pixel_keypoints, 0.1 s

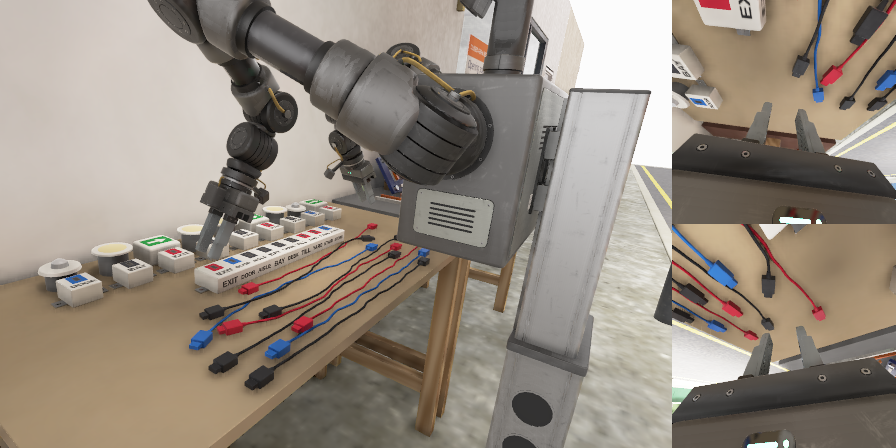R 97 -79 1232, 34 81 47, -56 -23 79, 34. L -237 46 732, -38 92 -5, 72 26 -64, 34. Base. Camera 400, 7 -96 -28

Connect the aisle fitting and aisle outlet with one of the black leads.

R512426499533475497523470500 L407471516384562505370548507 B500500500
